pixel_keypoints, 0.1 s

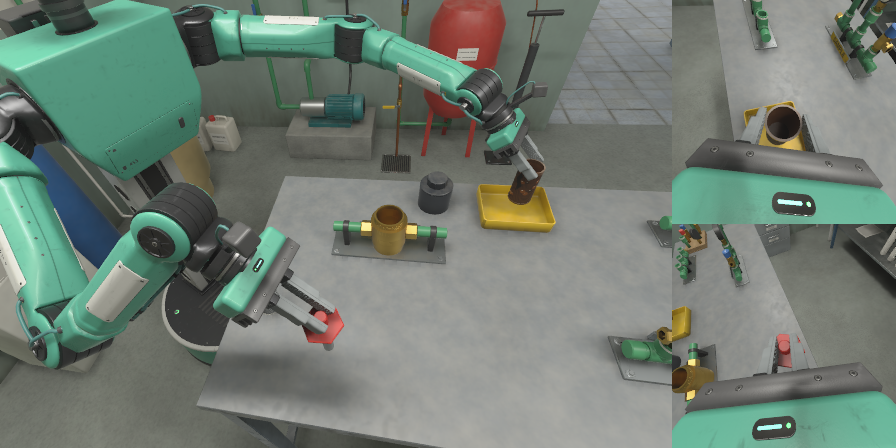R -20 119 439, 77 58 25, -36 72 -59, 17. L 438 -128 755, 68 71 21, -53 67 -52, 51. Base. Camera 673, -9 -66 -75

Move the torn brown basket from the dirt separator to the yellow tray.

R406559500488621494479650505 L664352502691427504697401500 B500500500
